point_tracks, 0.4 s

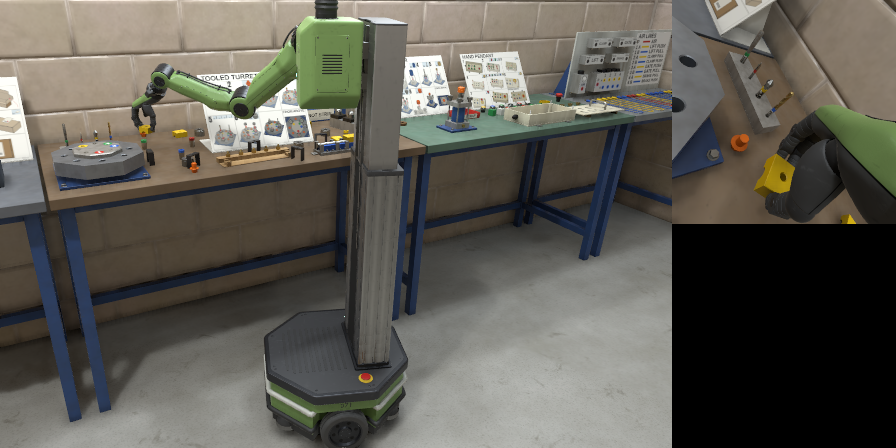R -689 -354 1988, 0 85 53, -91 -22 35, 34, tips 15 22 124, 24 71 125, 7 71 125, -10 42 57. Base. Camera 1472, 3 -91 -41
0: (139.2, 93.6, 1.924)
1: (151.4, 126.9, 1.979)
2: (139.6, 124.6, 1.997)
3: (0.015, 0.022, 0.124)
4: (0.024, 0.071, 0.125)
5: (0.007, 0.071, 0.125)
6: (-0.010, 0.042, 0.057)
base: (0.000, 0.000, 0.000)

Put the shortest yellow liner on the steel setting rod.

0: (155.8, 82.0, 1.872)
1: (162.4, 116.1, 1.934)
2: (153.2, 113.0, 1.945)
3: (0.017, 0.049, 0.116)
4: (0.022, 0.056, 0.121)
5: (0.006, 0.057, 0.121)
base: (0.000, 0.000, 0.001)
